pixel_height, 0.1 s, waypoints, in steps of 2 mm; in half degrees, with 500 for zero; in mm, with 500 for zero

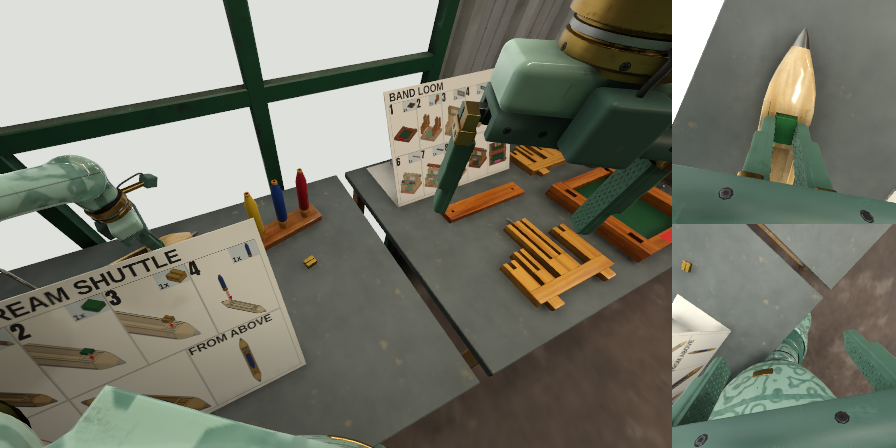R 157 176 168, 0 100 0, 98 0 -21, 110. L -423 515 374, 10 99 7, 66 -1 -75, 18. Camera 1386, 0 77 64, 100 0 0

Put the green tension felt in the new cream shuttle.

R513207605500501500500 L153242435500500500482
